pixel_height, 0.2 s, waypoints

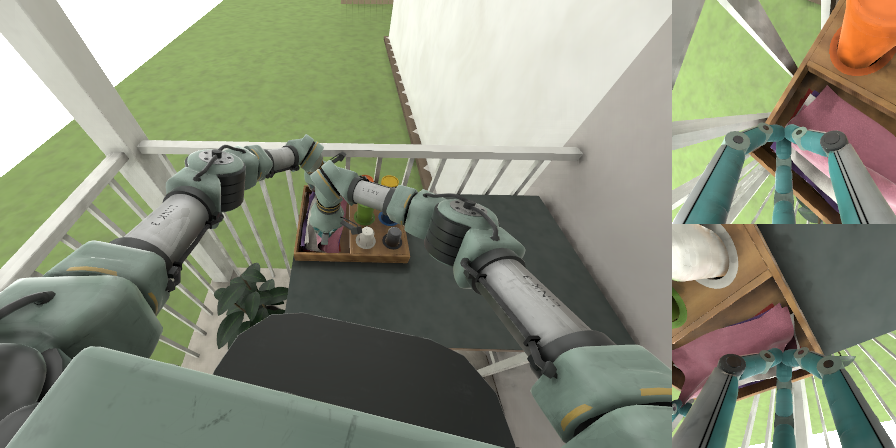R -34 618 442, -10 99 9, -88 -4 -48, 0, tips 0 -10 145, 5 2 144, -5 3 144. L -39 619 664, 16 88 44, 86 10 -50, 1, tips 0 9 145, 7 -3 144, -8 -5 145. Base. Head 12 52. Camera 708, 0 79 62, 100 0 0

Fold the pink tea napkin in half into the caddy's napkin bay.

R319236081500500500500t500510494i488494492m512493492 L321185081500500500499t500489494i487507492m514508491 B500500500 E501500
